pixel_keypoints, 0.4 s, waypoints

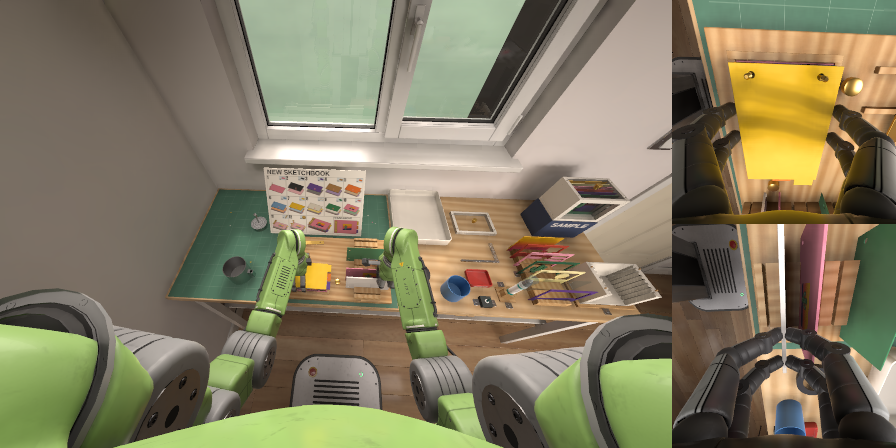R 170 195 793, 0 58 82, 5 -82 58, 0, tips 19 -7 146, 18 8 146, -18 8 146, -18 -7 146. L -135 199 884, 0 56 83, 4 -82 56, 105, tips 18 61 147, 18 -60 146, -18 -60 146, -18 61 146. Base. Head 2 55. Camera 883, 0 -58 -82

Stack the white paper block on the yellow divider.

R554552465548579469547571470t500529480i500459469m500460470r500540470 L459554458466546468461598468t500504500i500496500m500496500r500504500 B500500500
